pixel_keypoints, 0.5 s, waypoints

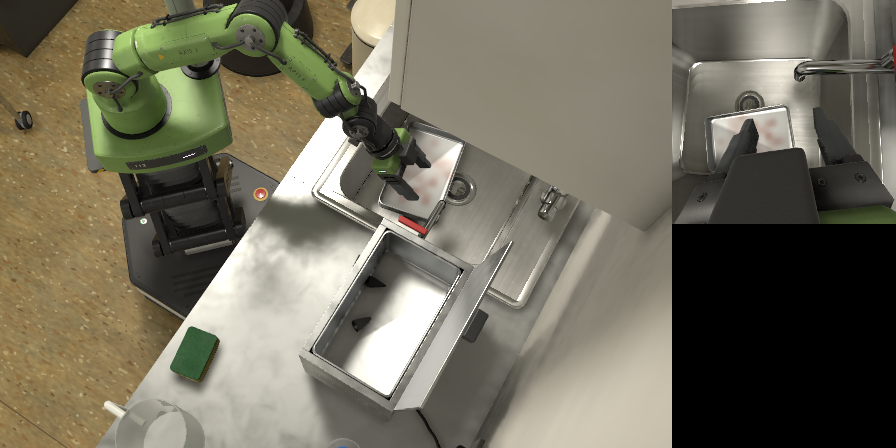R 171 -94 1489, 56 49 67, -36 87 -33, 70. Camera 2314, -3 -37 -93

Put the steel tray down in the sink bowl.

done
